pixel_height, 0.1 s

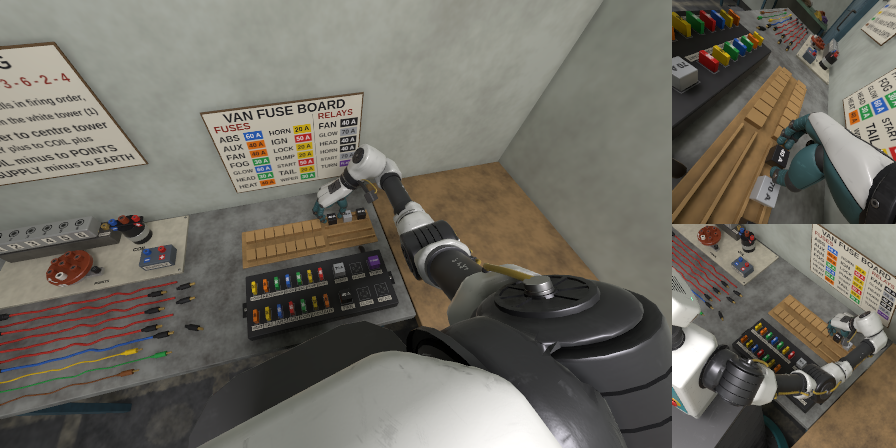R -15 674 497, 0 100 0, -98 0 -22, 35, tips 15 22 124, 24 71 125, 6 72 125, -10 40 66, -21 39 60. Base. Head -25 55. Camera 720, 0 82 57, 100 0 0

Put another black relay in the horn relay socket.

R331216046500500500498t500503500i500497500m500498500r500500499l500500500 B500500500
